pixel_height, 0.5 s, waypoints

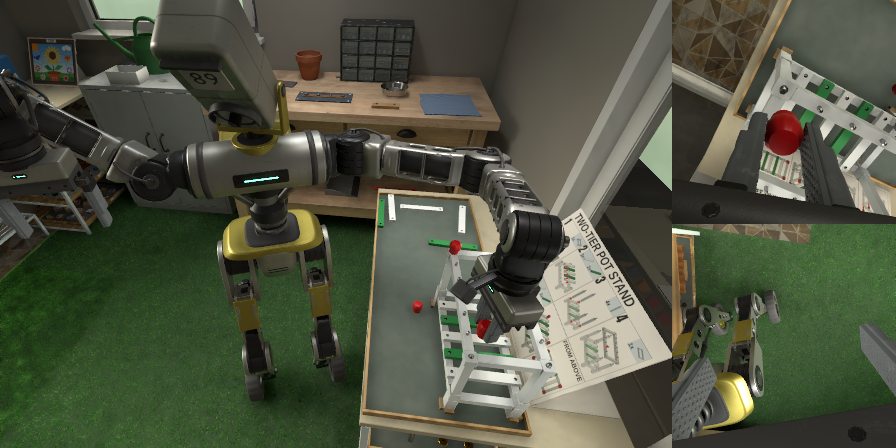R -445 370 432, 0 100 0, -97 0 -22, 110. L 250 519 332, 0 100 0, -13 0 99, 27. Base. Camera 844, -1 66 76, 100 1 0

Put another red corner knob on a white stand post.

R064223474 L478340283500501500474 B500500500
